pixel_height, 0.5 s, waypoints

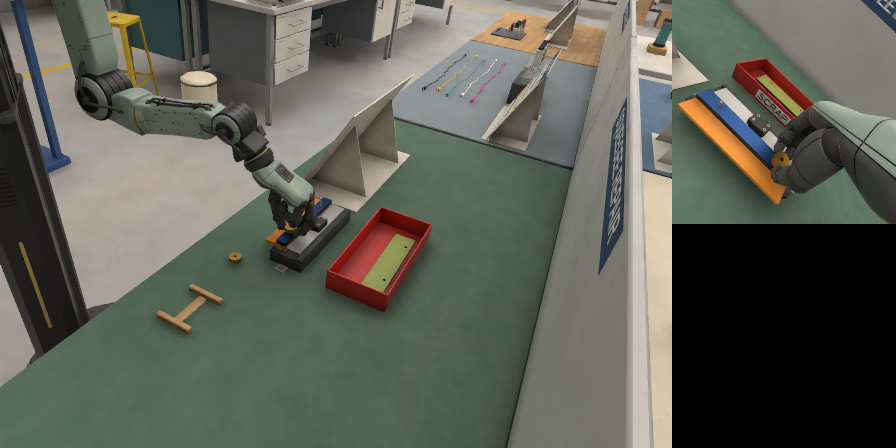R -41 638 887, 0 100 1, 96 1 -27, 19, tips 18 36 149, 31 74 150, 8 74 150, -13 51 68. Base. Camera 712, 6 57 82, 100 -10 0

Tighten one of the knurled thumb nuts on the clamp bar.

R290224075498562500485t503511497i499495498m500495498r500500500 B500500500
